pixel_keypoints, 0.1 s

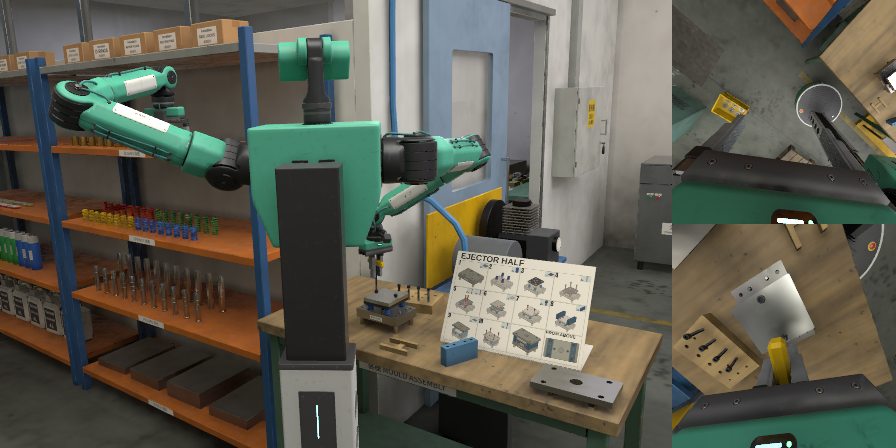R 139 169 1975, 4 98 21, -85 14 -50, 15. L -520 -237 1777, 4 98 21, 99 -2 -11, 110. Base. Camera 773, -4 -98 -22

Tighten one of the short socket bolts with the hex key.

R538521500542571496536572504 L328326500353383500312385500 B500500500
